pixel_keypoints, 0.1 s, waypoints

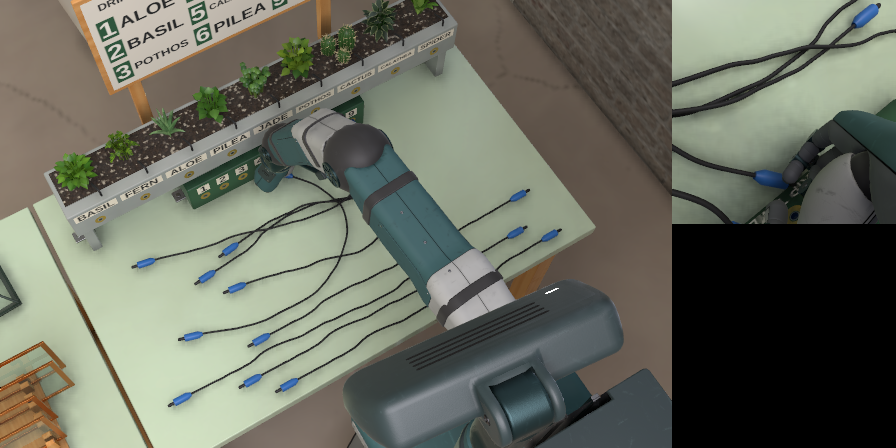R -100 -116 1875, 28 -28 92, -67 62 40, 10, tips 17 29 106, 17 65 108, 7 43 73. Base. Camera 1684, -1 -42 -91

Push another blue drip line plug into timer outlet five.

R427449478453417479441434480t500497501i500503500m500500502 B500500500
